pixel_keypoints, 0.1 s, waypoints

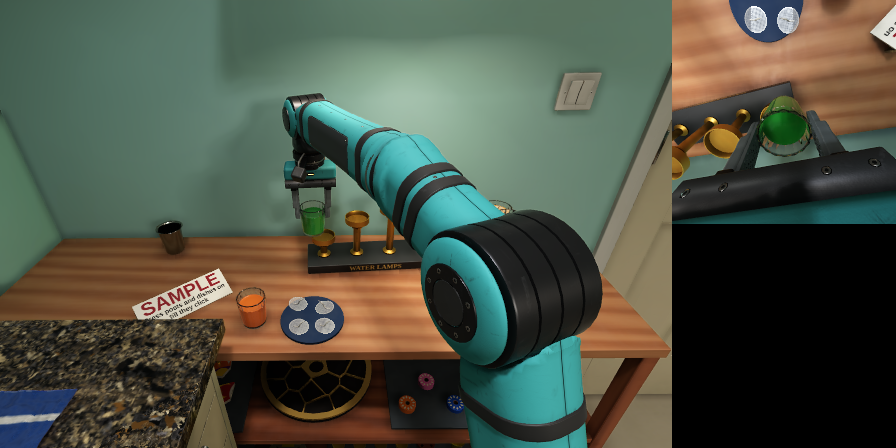R -55 -28 888, 2 85 53, -100 4 -2, 58. Base. Camera 609, -2 -85 -53

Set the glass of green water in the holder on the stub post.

R483402524500471523470473522 B501500500
